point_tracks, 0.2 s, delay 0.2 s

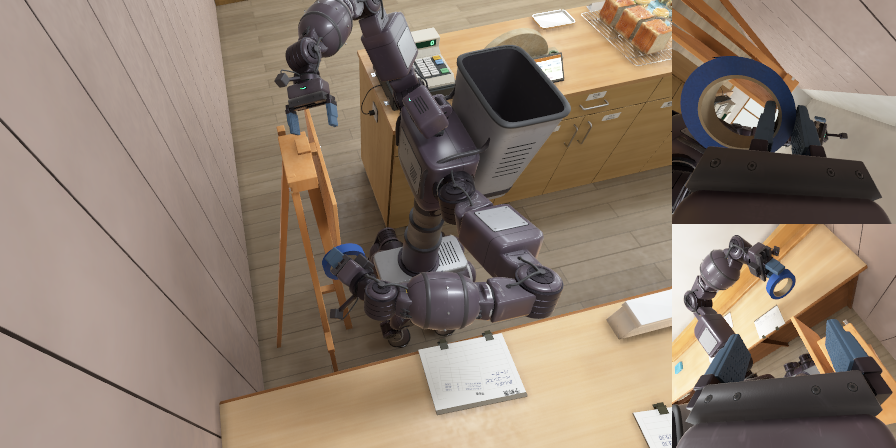R -56 -244 1042, 14 99 2, -91 12 39, 94. L 1 84 1035, -55 -47 69, -54 -43 -73, 22. Camera 2378, -6 -56 -82
0: (305.6, 76.2, 1.039)
1: (333.4, 119.5, 1.020)
2: (292.3, 129.3, 1.064)
10: (364.8, 285.1, 0.953)
11: (330.8, 254.0, 1.020)
12: (340.1, 260.3, 1.051)

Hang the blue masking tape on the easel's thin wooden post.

0: (303.4, 82.8, 1.047)
1: (317.0, 126.8, 1.017)
2: (295.2, 133.3, 1.063)
10: (354.3, 263.9, 0.937)
11: (321.2, 229.5, 0.992)
12: (325.3, 231.6, 1.009)
